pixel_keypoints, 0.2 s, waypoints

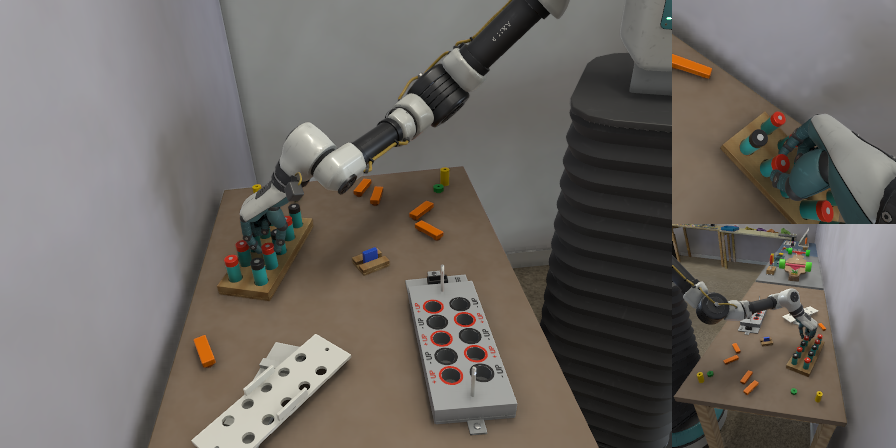R -133 44 1048, 10 83 55, -99 6 9, 10, tips 15 29 124, 16 64 125, 7 44 68, -10 40 60, -21 40 54. Base. Camera 667, -10 -83 -55

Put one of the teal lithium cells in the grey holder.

R419448496436527497426528496t501513496i501487496m500500497r500501497l500500499 B500500500
